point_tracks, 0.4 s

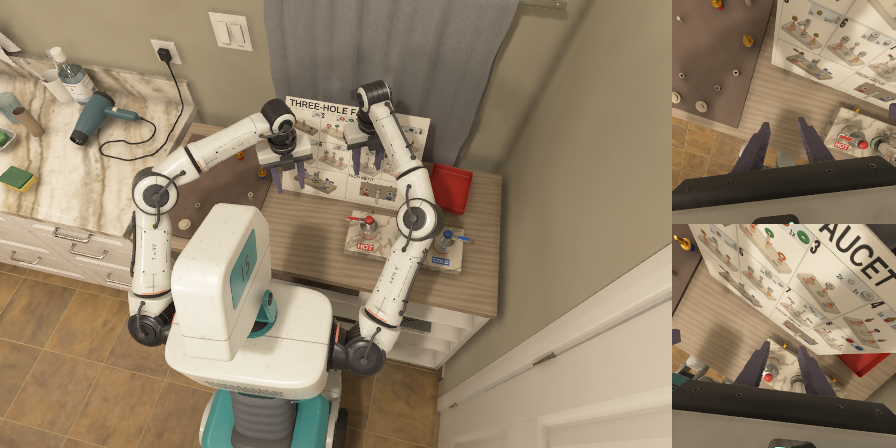R 87 -159 1153, 1 50 87, 96 -24 13, 50. L -124 -105 1125, 1 50 87, 96 -24 13, 50. Base. Camera 1115, -1 -50 -86
0: (368.7, 137.0, 1.049)
1: (353.9, 168.9, 1.149)
2: (377.9, 163.4, 1.158)
10: (284.5, 156.5, 1.022)
11: (302.1, 181.8, 1.130)
12: (276.9, 187.6, 1.121)
base: (0.000, 0.000, 0.000)

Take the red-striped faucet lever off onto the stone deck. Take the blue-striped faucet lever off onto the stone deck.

0: (368.8, 137.0, 1.049)
1: (354.0, 168.9, 1.149)
2: (377.9, 163.4, 1.158)
10: (284.6, 156.5, 1.021)
11: (302.1, 181.8, 1.130)
12: (276.9, 187.6, 1.121)
base: (0.002, 0.000, -0.030)
